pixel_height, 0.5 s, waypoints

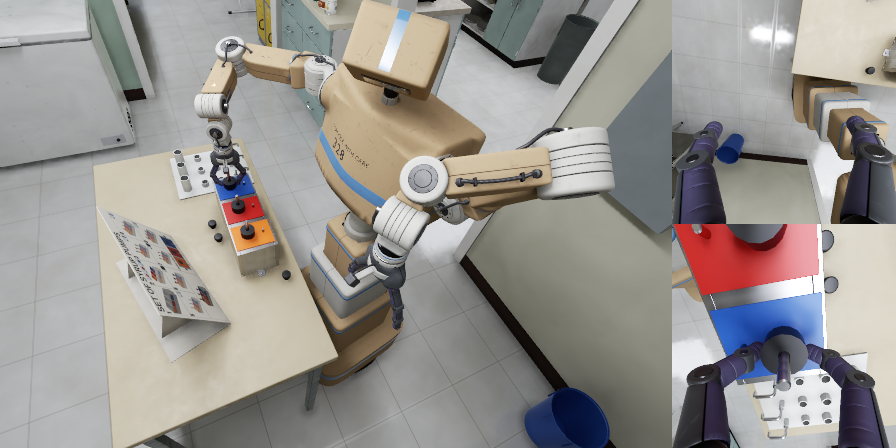R -288 931 913, 0 100 0, -98 0 -21, 38, tips 0 -27 146, 0 28 146. L 143 650 345, 0 100 0, -57 0 82, 126, tips 0 74 146, 0 -74 147. Base. Camera 1093, 8 78 63, 100 -10 0

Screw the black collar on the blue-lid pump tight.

R228181164500432501513t500492500i500509500 L373294443t500500500 B500500500
